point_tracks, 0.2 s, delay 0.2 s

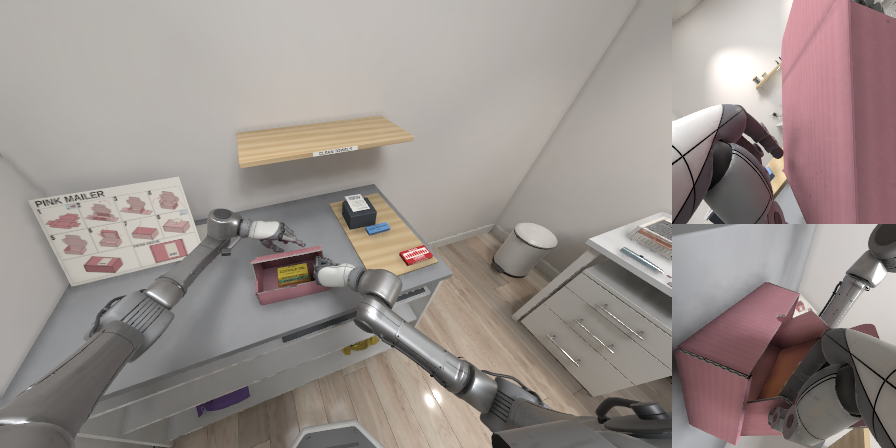R -41 119 713, -26 -36 89, -96 19 -21, 0, tips 17 43 133, 18 57 134, 7 48 68, -11 47 60. L -157 83 778, 53 53 66, -85 32 42, 55, tips 11 -2 134, 16 -99 136, 7 -47 80, -11 -44 71. Base. Head -7 42. Camera 681, 0 -74 -68
0: (331.5, 283.0, 0.606)
1: (325.1, 259.7, 0.715)
2: (319.0, 261.1, 0.711)
3: (0.017, 0.043, 0.133)
4: (0.018, 0.057, 0.134)
5: (0.007, 0.048, 0.068)
6: (-0.011, 0.047, 0.060)
10: (264.3, 229.3, 0.699)
11: (281.7, 249.9, 0.794)
12: (298.2, 244.0, 0.763)
13: (0.011, -0.002, 0.134)
14: (0.016, -0.099, 0.136)
15: (0.007, -0.047, 0.080)
16: (-0.011, -0.044, 0.071)
base: (0.000, 0.000, 0.000)
head: (-0.120, 0.739)

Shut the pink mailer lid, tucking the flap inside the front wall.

0: (331.3, 283.0, 0.606)
1: (325.0, 259.7, 0.716)
2: (318.9, 261.1, 0.712)
3: (0.014, 0.052, 0.130)
4: (0.019, 0.049, 0.131)
6: (-0.011, 0.046, 0.060)
10: (265.1, 230.3, 0.699)
11: (282.4, 250.7, 0.794)
12: (299.0, 244.8, 0.763)
14: (0.016, -0.100, 0.136)
15: (0.007, -0.047, 0.079)
16: (-0.011, -0.043, 0.071)
head: (-0.117, 0.740)
